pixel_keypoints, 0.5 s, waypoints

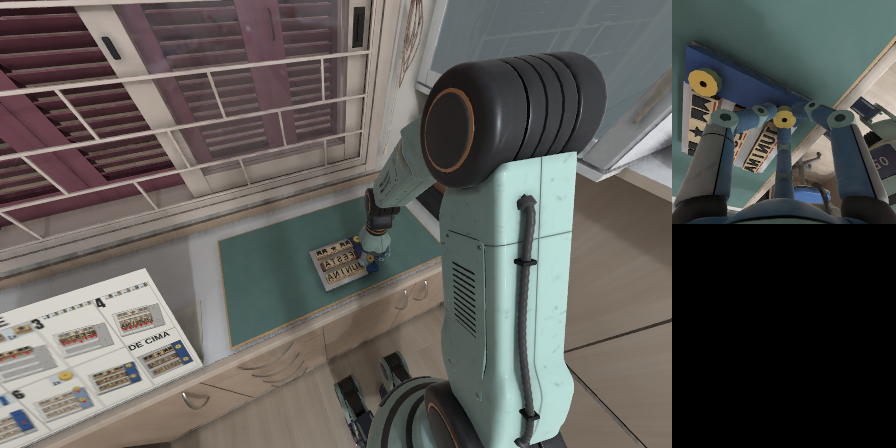R 112 111 736, 0 66 75, 37 70 -61, 21, tips 0 -18 145, 16 9 145, -16 10 146. Base. Camera 685, 0 -66 -75

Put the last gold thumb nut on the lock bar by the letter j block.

R538515499526545492540553507t500496500i504502500m496502500 B500500500
